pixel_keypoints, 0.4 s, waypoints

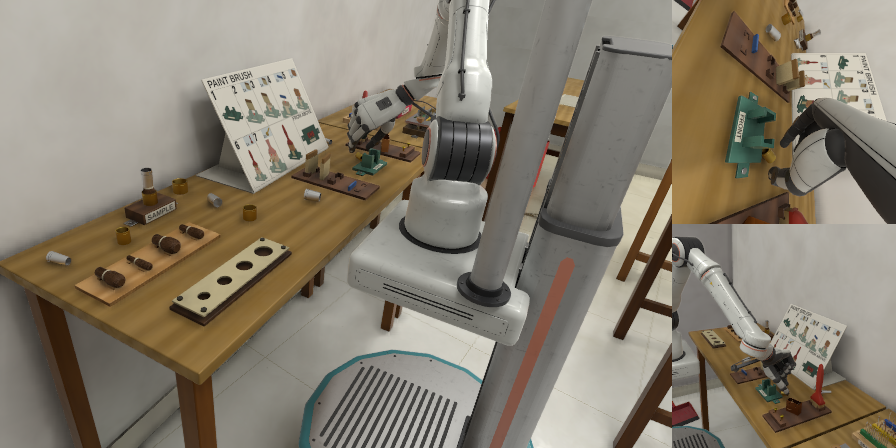R 80 -244 1444, -33 52 79, -85 20 -49, 24, tips 21 34 177, 22 98 178, 9 62 105, -14 57 94, -30 55 85. Base. Camera 535, 8 -87 -49

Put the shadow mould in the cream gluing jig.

R538343501528382499519383502t500500500i500500500m500500500r500500500l500500500 B500500500
